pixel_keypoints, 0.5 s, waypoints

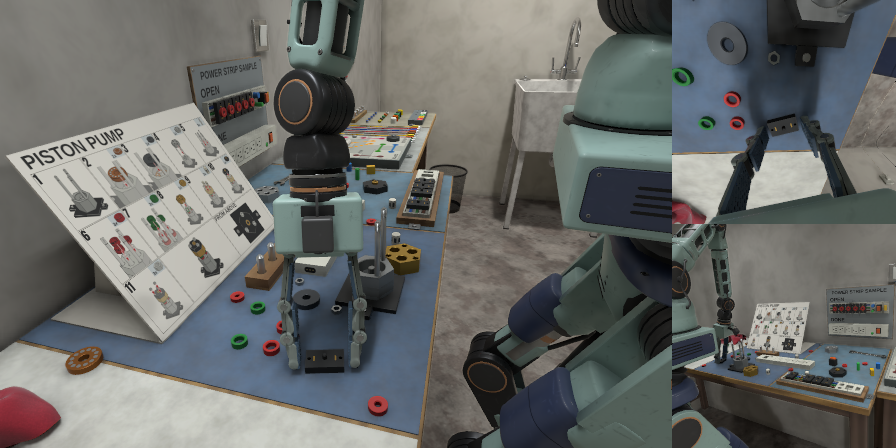R -14 147 481, 3 98 17, 100 -3 -1, 57. Base. Camera 368, -3 -90 -44

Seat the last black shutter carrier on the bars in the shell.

R484537500463683499511681500 B500500500
